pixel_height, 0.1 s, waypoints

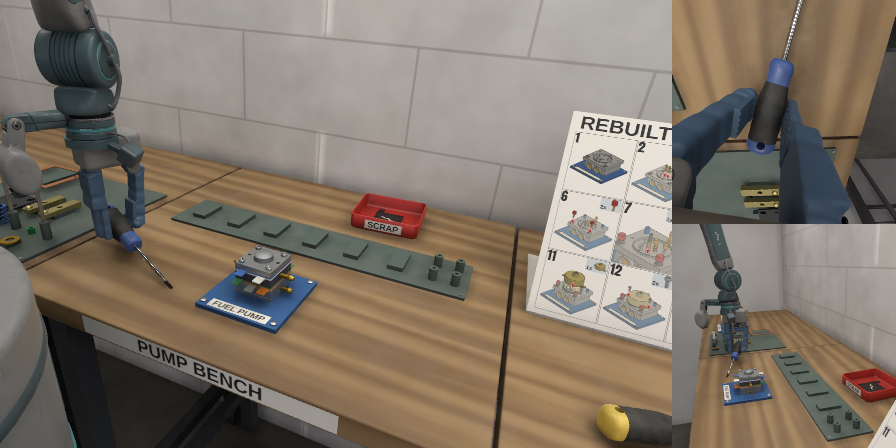R -330 327 615, 0 100 -1, -66 -1 -75, 32. Base. Camera 372, 3 43 90, 100 -7 0

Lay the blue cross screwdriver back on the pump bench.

R107240020501500501491 B500500500
